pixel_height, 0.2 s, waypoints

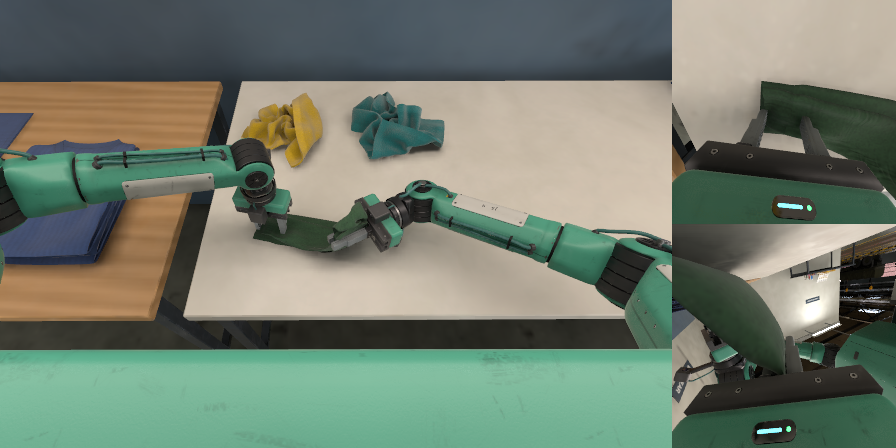R -1 558 315, -88 0 -47, 47 -1 -88, 7. L -153 644 405, 0 100 0, 98 0 -21, 49. Base. Head 0 57. Camera 664, 0 84 54, 100 0 0

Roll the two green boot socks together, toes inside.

R335240106500500500493 L270226014500500500500
